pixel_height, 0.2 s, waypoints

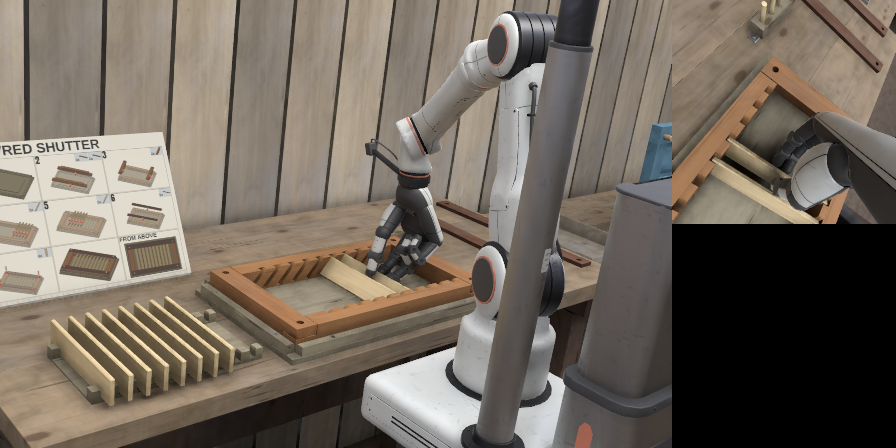R 163 670 1658, -45 81 -37, 64 58 50, 16, tips 21 48 177, 34 85 179, 9 85 178, -14 57 84, -31 57 76. Base. Camera 725, 4 33 94, 99 -11 0

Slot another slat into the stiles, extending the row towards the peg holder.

R379261075500500500501t500500500i500499500m500500500r500500508l501499506 B500501500
